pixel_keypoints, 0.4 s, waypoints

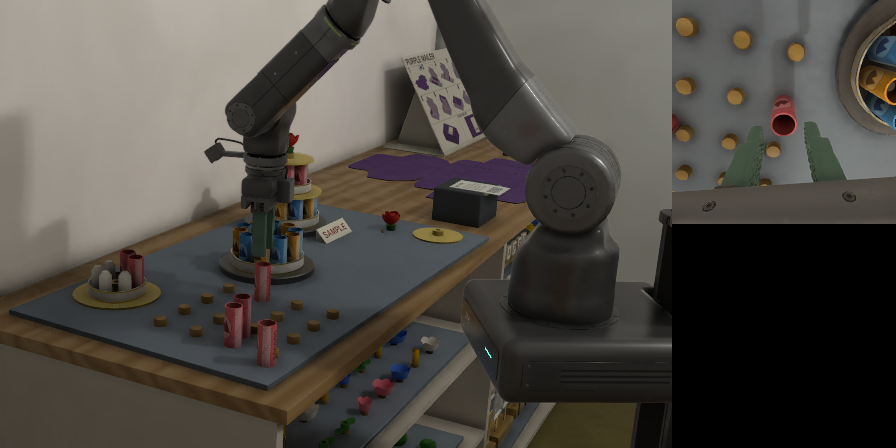R -118 34 1618, -5 96 28, 20 -27 94, 35. Base. Camera 595, 5 -96 -28

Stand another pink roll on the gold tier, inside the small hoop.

R429450505
